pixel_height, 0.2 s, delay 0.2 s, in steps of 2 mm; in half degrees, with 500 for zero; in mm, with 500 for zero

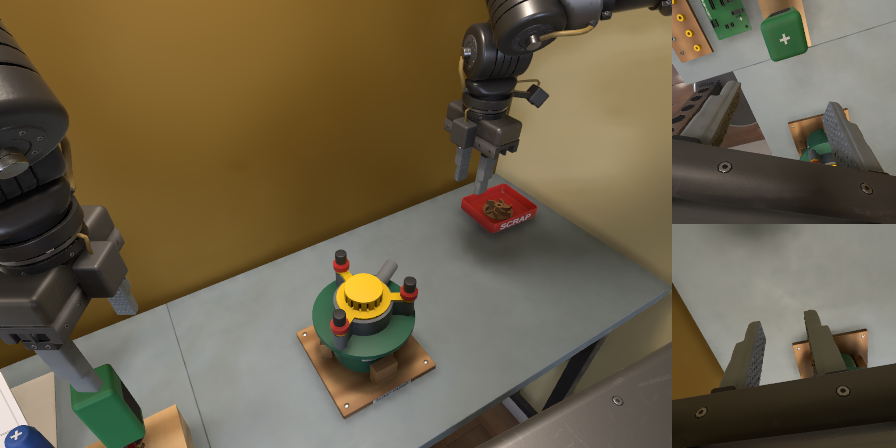R 206 412 589, 0 100 -1, 47 0 -88, 36. L -233 339 241, 0 100 0, 3 0 100, 74. Camera 1432, -3 65 76, 100 4 0

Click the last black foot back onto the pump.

R484166510501500500500 L105338547500500500500
